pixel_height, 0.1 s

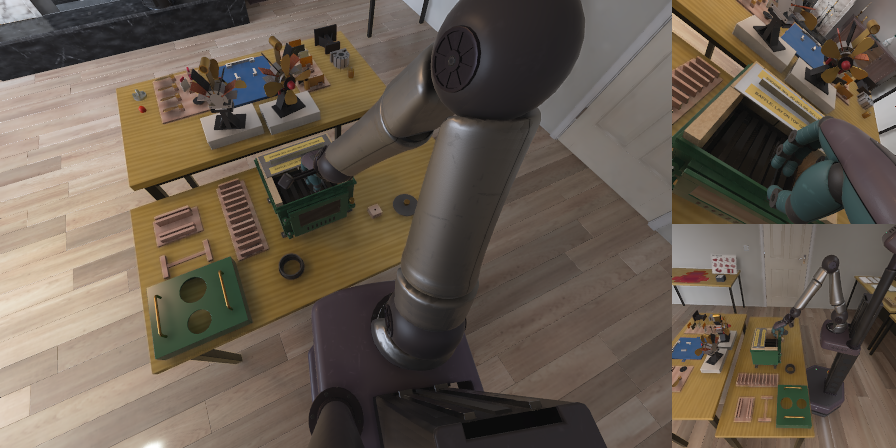R -60 632 458, -1 100 1, -41 -2 91, 17, tips 15 31 124, 24 63 125, 6 63 125, -10 40 66, -21 39 60. Base. Camera 881, 0 88 47, 100 0 0

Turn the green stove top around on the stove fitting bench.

R312182253499496500509t500492500i499508500m500508500r500500500l500500499
